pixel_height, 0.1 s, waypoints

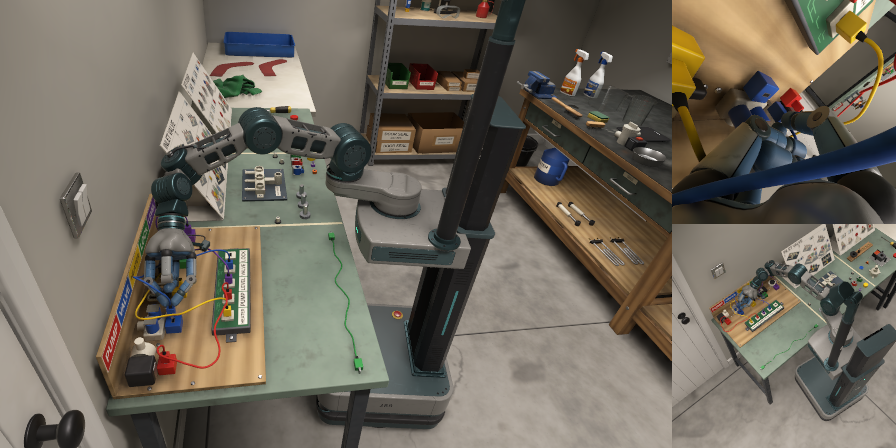R -317 739 678, 13 62 -77, 10 -78 -61, 0, tips 0 21 128, 9 0 157, 0 -19 96, -9 0 157. Base. Camera 834, 5 59 80, 100 -8 0

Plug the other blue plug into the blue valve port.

R170300089500501499501t500507493i481500489m500495503r519500488 B500500500
